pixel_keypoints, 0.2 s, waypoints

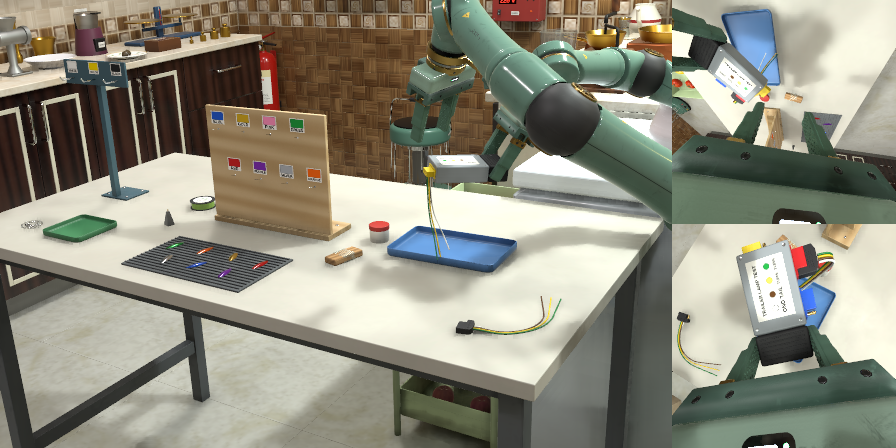R 285 -105 1519, -48 82 30, -14 -41 90, 64. L 159 -161 1386, -12 76 64, -75 35 -57, 54. Camera 606, -5 -94 -34

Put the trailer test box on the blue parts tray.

R683324514652416521648399516 L609261500579365500609346500
